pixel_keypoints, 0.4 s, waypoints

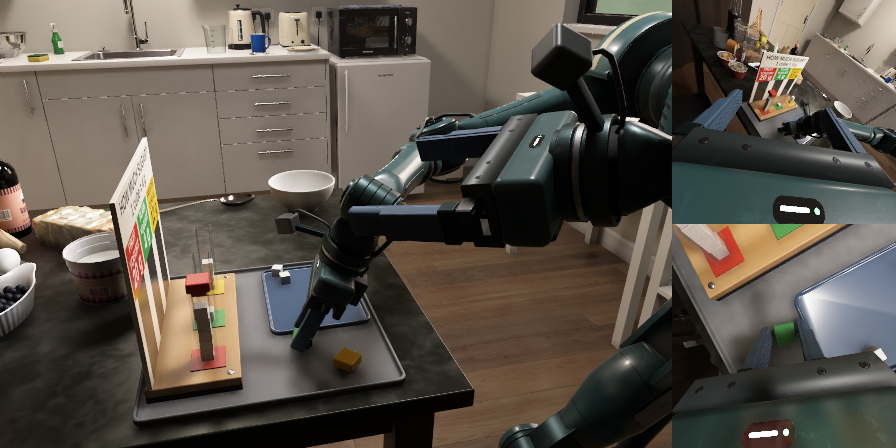R -46 148 720, -43 82 38, 4 -41 91, 37. L 53 -34 414, -80 -1 60, 51 -53 68, 110. Base. Camera 454, -2 -91 -40

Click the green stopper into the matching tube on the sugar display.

R503555499465669513467646487
